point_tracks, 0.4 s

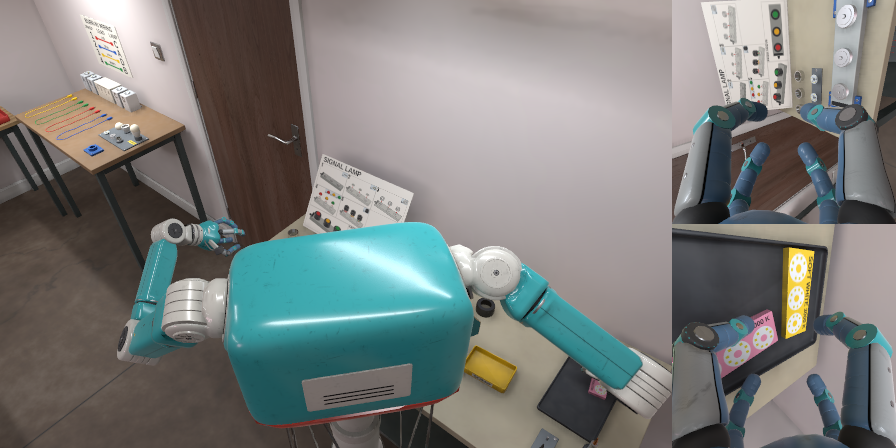R 741 381 1291, 51 22 83, 84 -34 -42, 72, tips 0 -43 123, 43 0 123, 0 42 123, -43 0 123. L -299 38 1405, 66 6 75, 19 95 -25, 44, tips 0 29 123, 29 0 123, 0 -29 123, -29 0 123. Base. Camera 1237, -7 -76 -65
0: (605.6, 364.0, 1.191)
1: (589.0, 366.3, 1.310)
2: (625.5, 359.0, 1.272)
3: (0.000, -0.043, 0.123)
4: (0.043, 0.000, 0.123)
5: (0.000, 0.042, 0.123)
6: (-0.043, 0.000, 0.123)
10: (198.6, 234.1, 1.316)
11: (235.6, 246.2, 1.398)
12: (232.6, 225.6, 1.413)
13: (0.000, 0.029, 0.123)
14: (0.029, 0.000, 0.123)
15: (0.000, -0.029, 0.123)
16: (-0.029, 0.000, 0.123)
base: (0.000, 0.000, 0.000)

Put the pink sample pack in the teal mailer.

0: (605.2, 368.9, 1.196)
1: (587.8, 370.6, 1.316)
2: (623.7, 362.6, 1.279)
5: (0.000, 0.043, 0.123)
10: (198.6, 234.0, 1.316)
11: (235.6, 246.2, 1.398)
12: (232.6, 225.5, 1.414)
14: (0.029, 0.000, 0.124)
15: (0.000, -0.029, 0.124)
16: (-0.029, 0.000, 0.124)
